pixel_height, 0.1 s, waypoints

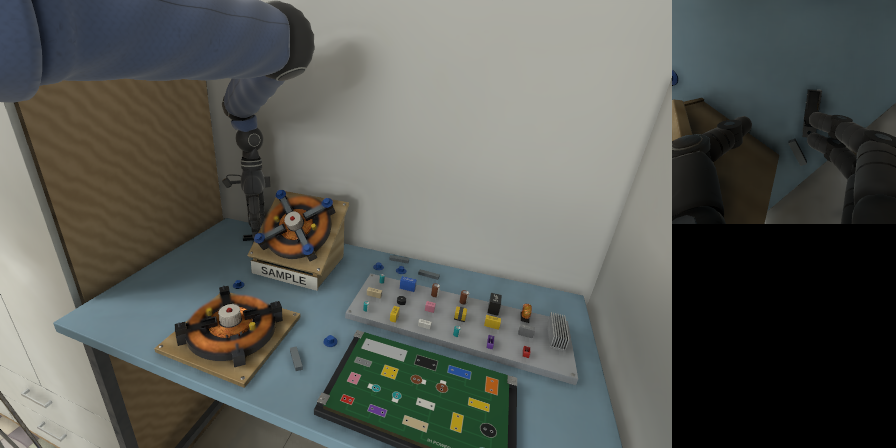R -235 519 1051, 2 99 -11, -18 11 98, 74, tips 0 -55 177, 15 41 171, -15 43 173. Base. Camera 583, 1 44 90, 100 -1 0

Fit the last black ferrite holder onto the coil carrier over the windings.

R256225063500500500480t500512493i500488489m500489487 B500500500
